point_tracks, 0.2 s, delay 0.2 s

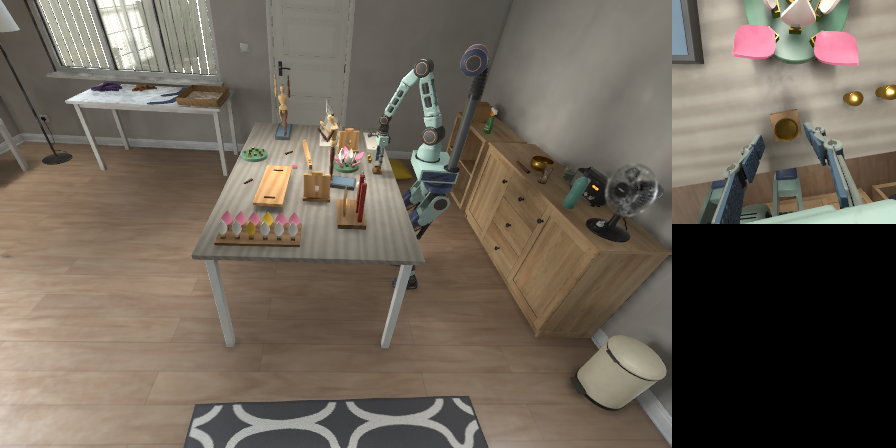R 284 -423 2126, -7 79 61, -11 -61 78, 69. Base. Camera 1024, 6 -79 -60
0: (380.4, 142.5, 2.054)
1: (379.1, 162.6, 2.091)
2: (376.2, 156.5, 2.162)
base: (0.000, 0.000, 0.000)

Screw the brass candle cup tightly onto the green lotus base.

0: (379.8, 147.8, 2.081)
1: (378.5, 167.6, 2.118)
2: (375.6, 161.4, 2.188)
